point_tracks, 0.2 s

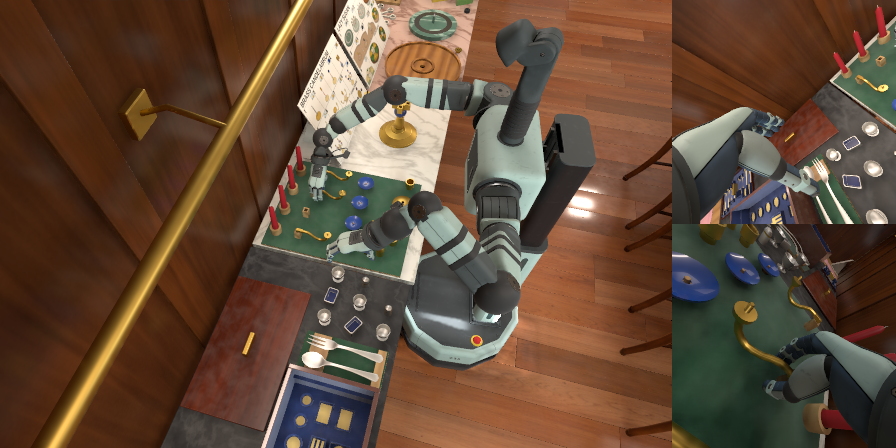R -54 -109 1657, 2 56 83, -27 80 -53, 28, tips 13 19 105, 20 59 105, 5 60 105, -9 33 56. L 39 76 1142, 2 56 83, 99 12 -11, 81, tips 13 10 103, 18 -89 104, 3 -89 105, -11 -90 102. Base. Camera 1344, -2 -56 -83
0: (318.1, 170.4, 1.557)
1: (321.8, 187.1, 1.670)
2: (317.9, 197.5, 1.644)
3: (0.013, 0.019, 0.105)
4: (0.020, 0.059, 0.105)
5: (0.005, 0.060, 0.105)
6: (-0.009, 0.033, 0.056)
10: (351.2, 226.8, 1.042)
11: (371.2, 256.5, 1.136)
12: (330.6, 251.3, 1.147)
13: (0.013, 0.010, 0.103)
14: (0.018, -0.089, 0.104)
15: (0.003, -0.089, 0.105)
16: (-0.011, -0.090, 0.102)
base: (0.000, 0.000, 0.000)

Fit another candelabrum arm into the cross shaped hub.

0: (318.1, 170.3, 1.557)
1: (321.7, 187.2, 1.669)
2: (317.9, 197.2, 1.644)
3: (0.013, 0.021, 0.105)
4: (0.020, 0.058, 0.105)
5: (0.005, 0.058, 0.105)
10: (351.3, 226.8, 1.042)
11: (371.3, 256.4, 1.136)
12: (330.7, 251.3, 1.147)
